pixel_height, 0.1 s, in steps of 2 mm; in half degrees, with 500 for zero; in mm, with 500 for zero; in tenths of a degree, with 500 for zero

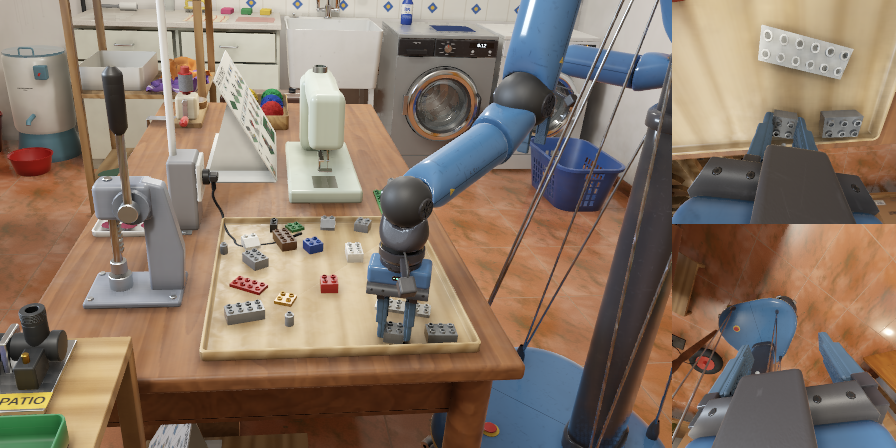R 527 472 1511, 0 100 0, 65 0 76, 94. L 115 569 806, 0 100 0, 98 0 -19, 31. Base. Camera 1353, 2 43 90, 100 -4 0

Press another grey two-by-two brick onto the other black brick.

R531142441 L395317402500500500489 B500500500
